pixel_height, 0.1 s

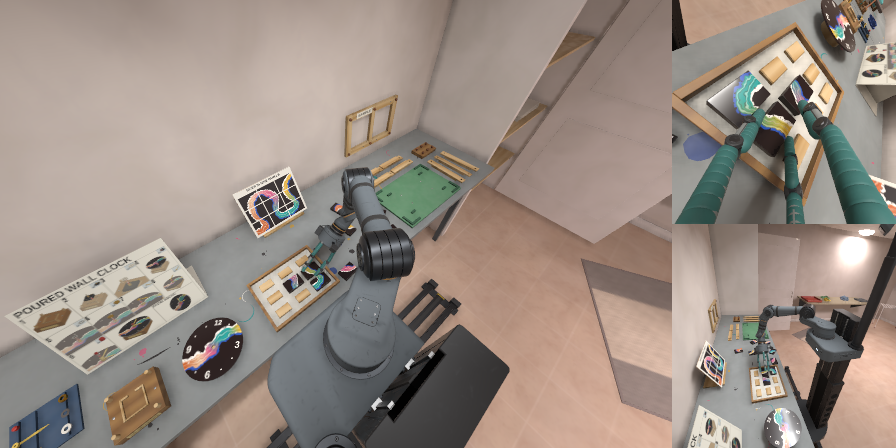R -113 912 481, -57 65 -50, -49 -76 -43, 60. Base. Head -41 52. Camera 954, 0 78 62, 100 0 0

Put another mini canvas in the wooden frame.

R309267041500501500510 B500500500 E501500
